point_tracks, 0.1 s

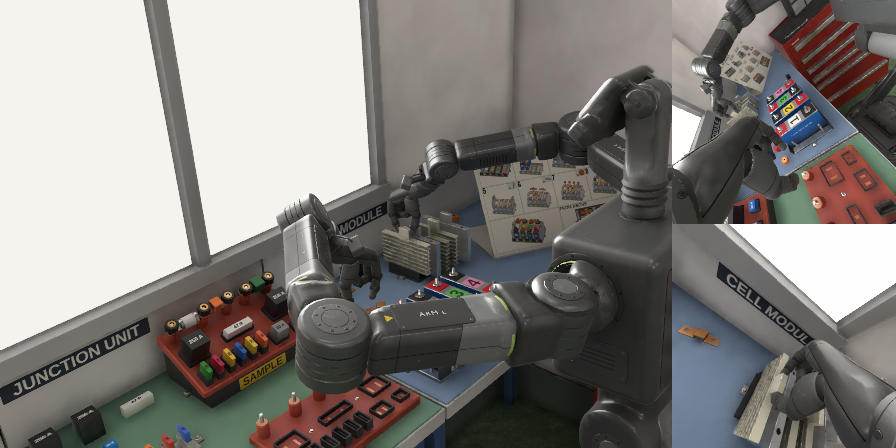R 169 12 1745, 8 91 41, -70 -25 67, 15, tips 15 26 124, 15 68 125, 7 43 64, -10 41 58, -21 41 52. L 48 137 1313, 8 91 42, -71 35 -61, 24, tips 15 -19 124, 15 -74 126, 6 -43 74, -10 -40 66, -22 -39 59. Base. Camera 1724, -8 -91 -41
0: (402.3, 182.3, 1.695)
1: (409.8, 229.8, 1.733)
2: (398.9, 226.3, 1.757)
3: (0.015, 0.026, 0.124)
4: (0.015, 0.068, 0.125)
5: (0.007, 0.043, 0.064)
6: (-0.010, 0.041, 0.058)
7: (-0.021, 0.041, 0.052)
10: (356.5, 239.3, 1.263)
11: (352.8, 302.9, 1.299)
12: (369.4, 293.0, 1.326)
13: (0.015, -0.019, 0.124)
14: (0.015, -0.074, 0.126)
15: (0.006, -0.043, 0.074)
16: (-0.010, -0.040, 0.066)
17: (-0.022, -0.039, 0.059)
base: (0.000, 0.000, 0.000)

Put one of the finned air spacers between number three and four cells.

0: (402.9, 164.6, 1.669)
1: (408.1, 212.5, 1.713)
2: (401.8, 210.6, 1.726)
3: (0.015, 0.036, 0.122)
4: (0.016, 0.059, 0.123)
5: (0.007, 0.044, 0.063)
6: (-0.010, 0.042, 0.056)
10: (356.6, 239.3, 1.263)
11: (352.8, 302.9, 1.299)
12: (369.5, 292.9, 1.326)
13: (0.015, -0.018, 0.125)
15: (0.006, -0.043, 0.073)
17: (-0.021, -0.039, 0.059)
